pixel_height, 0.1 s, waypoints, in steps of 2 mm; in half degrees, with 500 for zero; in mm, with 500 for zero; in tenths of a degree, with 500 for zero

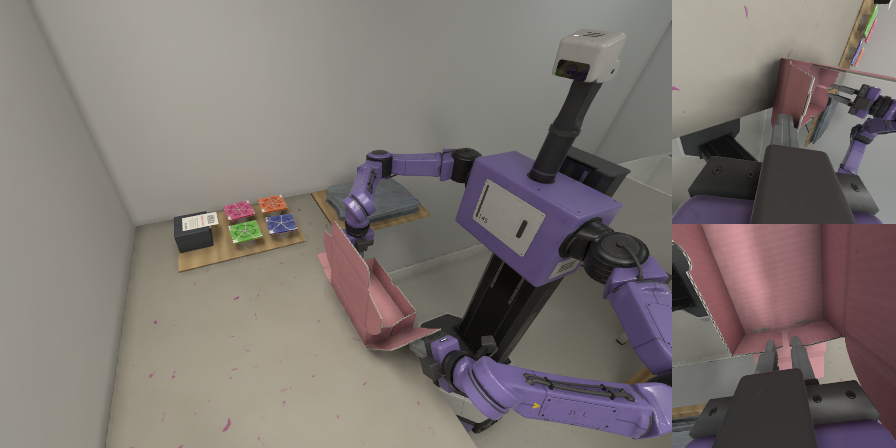R 74 671 685, -1 100 0, -92 -1 -39, 22. L 205 647 391, -32 61 72, -25 -79 56, 0. Base. Camera 1562, 2 61 79, 100 -3 0

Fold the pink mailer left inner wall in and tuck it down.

R352263440501500499502 L414344457500500499500 B499500500
